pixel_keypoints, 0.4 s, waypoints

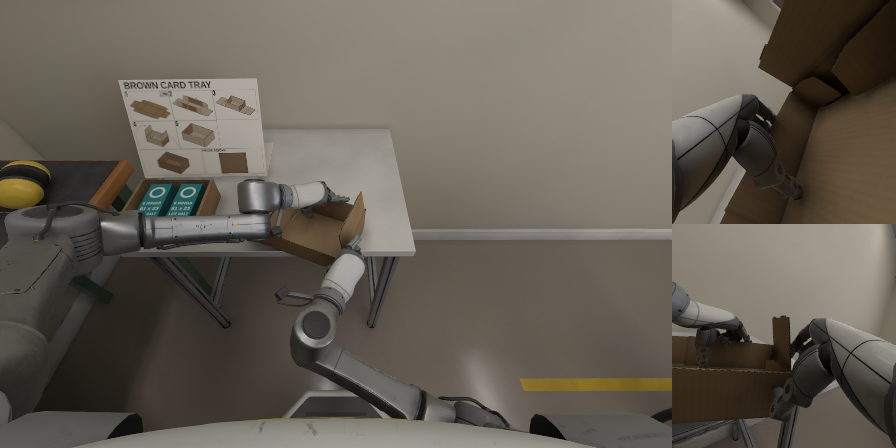R 17 73 678, 1 -15 99, 63 -77 -12, 34, tips 14 15 123, 16 83 124, 7 47 80, -11 43 71. L -25 -44 808, 32 26 91, -89 42 19, 72, tips 9 7 133, 14 -115 133, 7 -47 80, -11 -43 71. Base. Head 0 52. Camera 649, 0 -62 -79

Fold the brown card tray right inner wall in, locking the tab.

R505562504500549502510531504t502514498i501495499m500500499r500500500 L471464520479492516503475510t501498501i504504502m499501499r500500499 B500500500 E502500
